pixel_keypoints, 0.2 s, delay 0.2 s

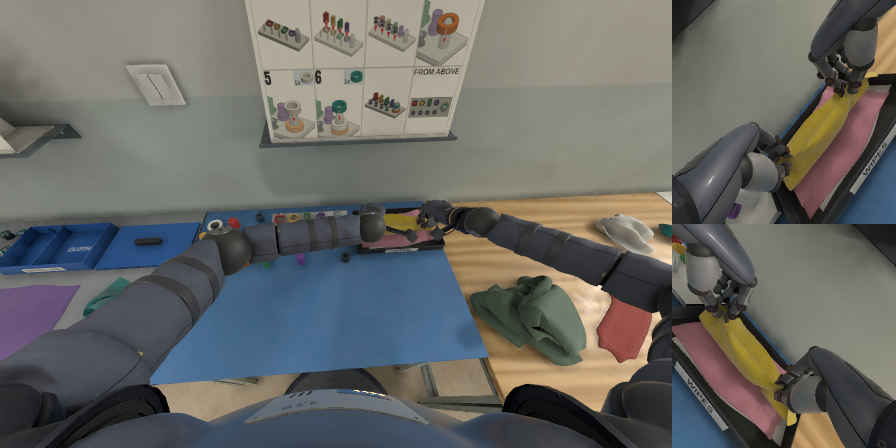R 288 0 746, -3 44 90, -37 -84 40, 0, tips 15 42 125, 22 55 127, 4 57 124, -12 48 122, -28 50 109. L 123 8 740, 0 44 90, -28 86 -42, 0, tips 15 -49 121, 23 -58 126, 4 -58 124, -12 -52 122, -28 -55 109. Base. Head 0 52. Camera 659, 0 -62 -79

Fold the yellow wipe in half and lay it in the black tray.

R601471500588504497582494503t504533483i498476490m500494497l500500500 L542475501535507500537499500t503481490i497518493m500505497r500500500l500500500 B500500500 E500500
